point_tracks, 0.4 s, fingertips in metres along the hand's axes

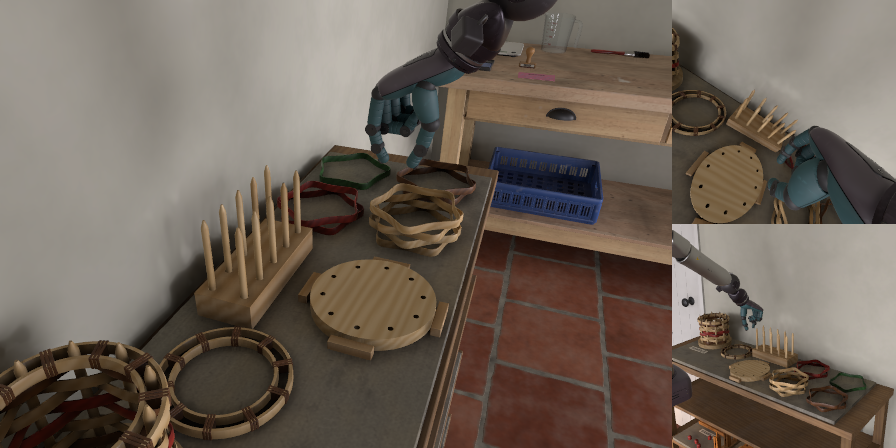R 81 -89 685, -1 85 52, -90 -24 37, 8, tips 20 28 124, 21 66 126, 6 35 74, -9 33 67, -19 32 65. Base. Camera 525, 1 -86 -52
0: (405.9, 56.5, 0.623)
1: (409.0, 154.7, 0.680)
2: (388.5, 150.7, 0.690)
3 thumb: (0.020, 0.028, 0.124)
4 index: (0.021, 0.066, 0.126)
5 middle: (0.006, 0.035, 0.074)
6 ring: (-0.009, 0.033, 0.067)
7 little: (-0.019, 0.032, 0.065)
base: (0.000, 0.000, 0.000)

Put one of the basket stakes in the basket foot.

0: (406.0, 56.4, 0.623)
1: (408.7, 154.6, 0.680)
2: (388.7, 150.6, 0.690)
4 index: (0.021, 0.066, 0.125)
7 little: (-0.019, 0.034, 0.060)
base: (0.002, -0.011, 0.087)
